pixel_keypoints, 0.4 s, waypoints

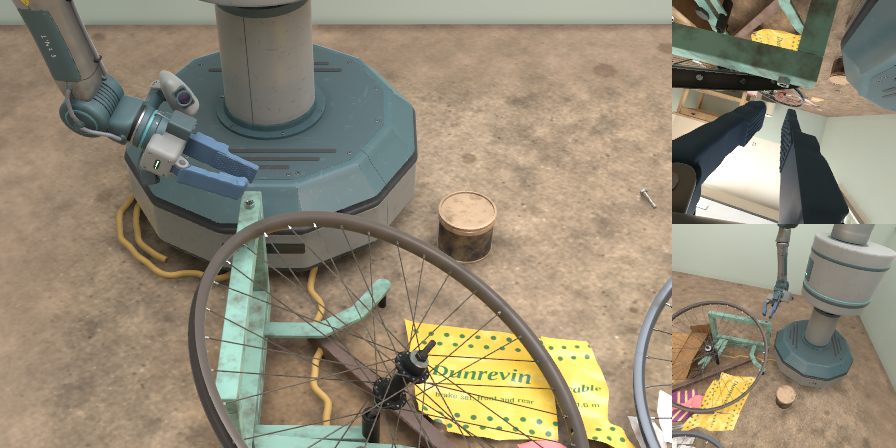R -133 -74 1522, 90 41 13, 20 -66 72, 24. Camera 1285, -2 -74 -68

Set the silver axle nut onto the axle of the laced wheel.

R342400511411466510420435512
